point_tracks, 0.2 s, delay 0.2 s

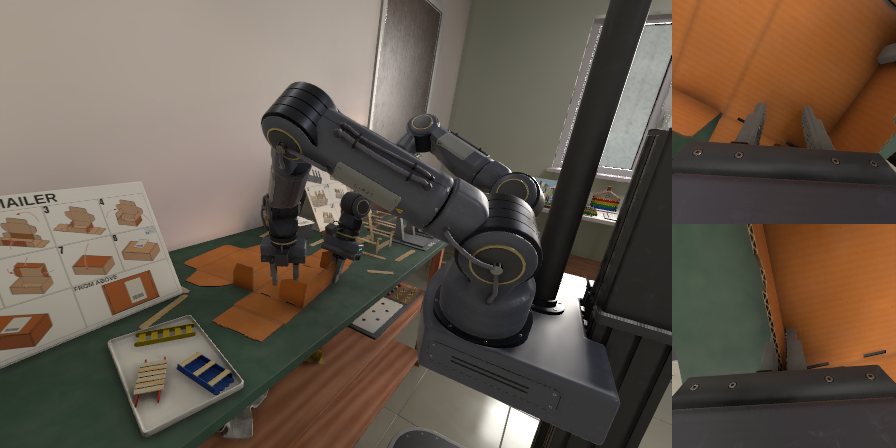R -9 157 971, -29 95 10, -84 -31 45, 5. L -136 151 888, -4 88 48, 100 4 1, 43. Base. Camera 461, 9 -95 -30
0: (344.0, 237.7, 0.958)
1: (335.5, 278.2, 0.965)
2: (328.3, 275.0, 0.977)
10: (282.8, 241.3, 0.830)
11: (296.2, 279.9, 0.889)
12: (272.4, 279.0, 0.888)
base: (0.000, 0.000, 0.000)

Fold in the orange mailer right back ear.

0: (343.9, 240.4, 0.961)
1: (336.1, 281.0, 0.967)
2: (328.4, 277.6, 0.979)
10: (285.2, 249.0, 0.836)
11: (308.9, 291.2, 0.876)
12: (271.7, 279.4, 0.921)
